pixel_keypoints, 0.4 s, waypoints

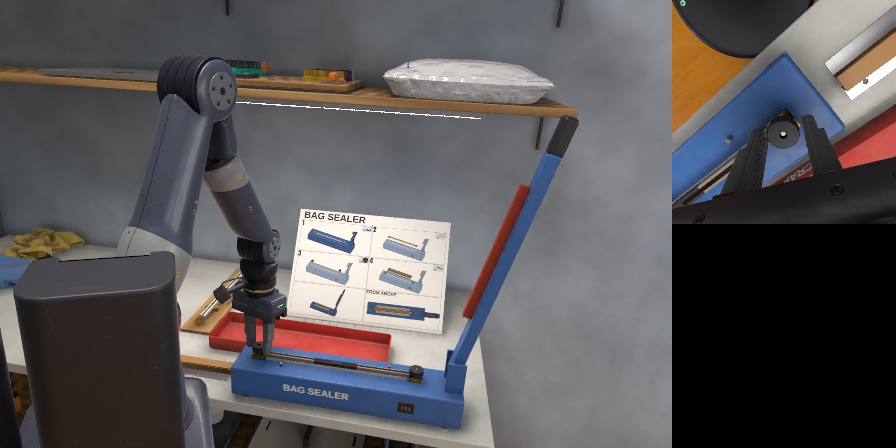R -162 252 1063, -5 95 30, -83 -21 52, 35. Base. Camera 685, 5 -95 -32

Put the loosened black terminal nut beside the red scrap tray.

R423599500422688488423667511 B500500500
